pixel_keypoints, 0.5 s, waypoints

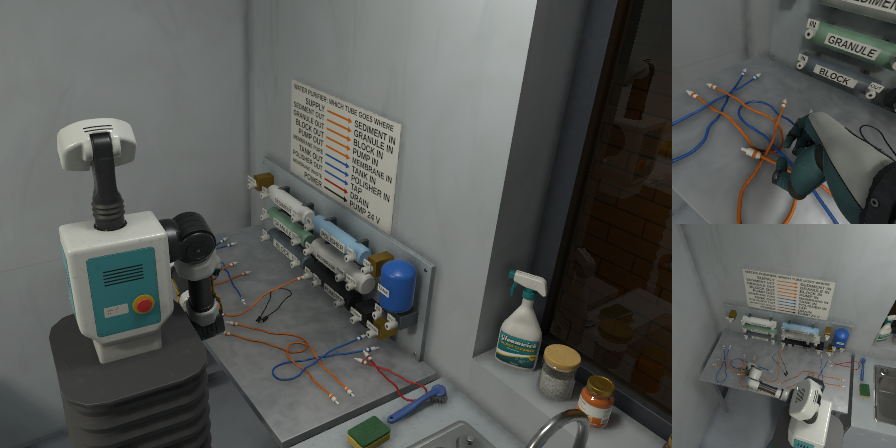R -466 172 2106, -35 67 65, 70 -28 66, 6, tips 18 32 106, 18 62 108, 6 44 74, -10 40 66, -21 39 59. Base. Camera 1970, 5 -90 -44

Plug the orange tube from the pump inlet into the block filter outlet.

R369549509358584507366578510t499497500i499503500m500500500r500500500l501500500 B500500501
